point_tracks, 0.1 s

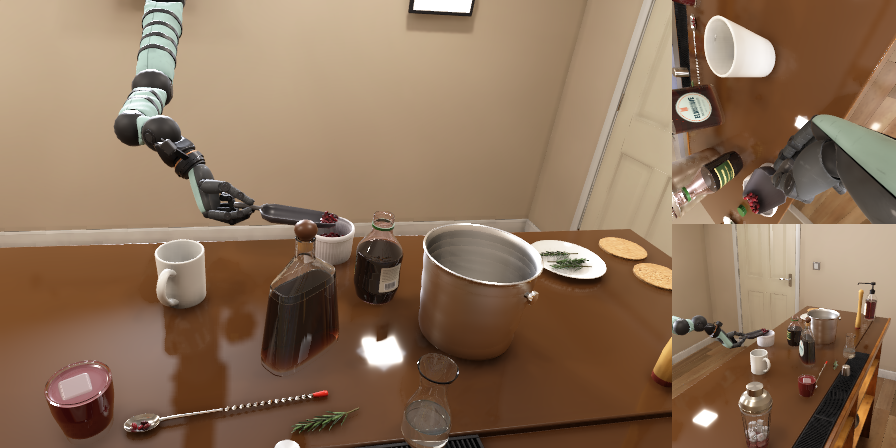R -180 -35 989, 97 18 -13, -17 98 14, 2, tips 14 37 124, 21 54 125, 5 54 125, -12 43 56, -28 40 51. Base. Camera 537, 6 -88 -46
0: (190.0, 195.0, 1.005)
1: (246.6, 200.3, 0.988)
2: (245.1, 210.8, 0.991)
3: (0.014, 0.037, 0.124)
4: (0.021, 0.054, 0.125)
5: (0.005, 0.054, 0.125)
6: (-0.012, 0.043, 0.056)
7: (-0.028, 0.040, 0.051)
base: (0.000, 0.000, 0.000)

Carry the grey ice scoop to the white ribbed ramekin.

0: (189.8, 198.5, 1.008)
1: (245.5, 199.1, 0.986)
2: (245.1, 209.0, 0.989)
3: (0.019, 0.056, 0.117)
4: (0.020, 0.038, 0.118)
5: (0.005, 0.049, 0.123)
6: (-0.012, 0.043, 0.055)
